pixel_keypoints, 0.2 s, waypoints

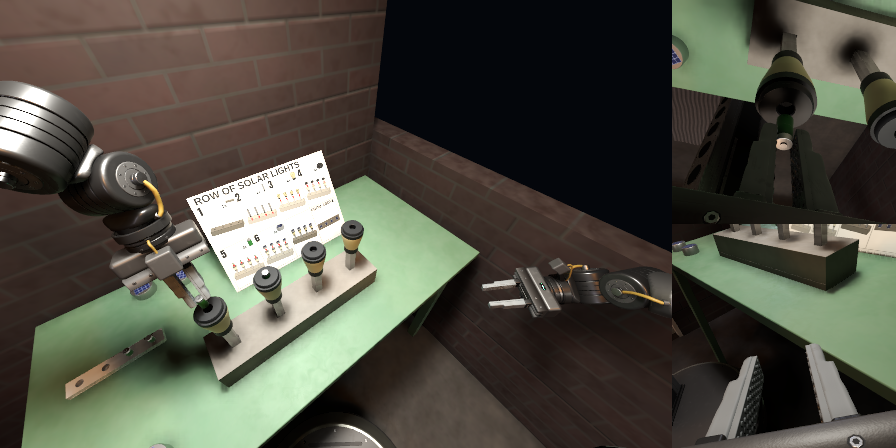R 391 182 612, -95 19 26, 2 -76 64, 35. L -238 122 414, 23 83 52, 79 -46 40, 13. Base. Camera 661, 0 -70 -71

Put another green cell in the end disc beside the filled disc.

R708597499 L319523503368601496356610509 B500500500
